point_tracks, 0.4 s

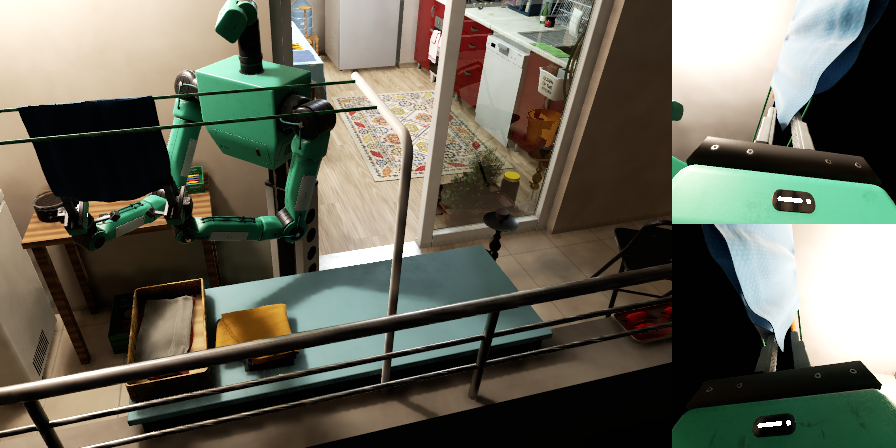R -720 -83 1348, 9 -58 -81, -22 -80 55, 21. L -466 -114 1406, 1 -62 -79, 5 79 -61, 23. Base. Camera 2013, 1 -82 -58
0: (78.6, 218.4, 1.445)
1: (63.6, 197.7, 1.337)
2: (64.8, 185.9, 1.359)
10: (177.3, 209.6, 1.501)
11: (165.9, 187.7, 1.393)
12: (168.2, 176.4, 1.419)
base: (0.000, 0.000, 0.000)

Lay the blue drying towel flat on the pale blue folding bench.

0: (79.1, 212.1, 1.463)
1: (64.6, 193.8, 1.351)
2: (65.3, 181.6, 1.372)
10: (178.5, 204.3, 1.518)
11: (165.8, 183.6, 1.408)
12: (168.6, 173.1, 1.431)
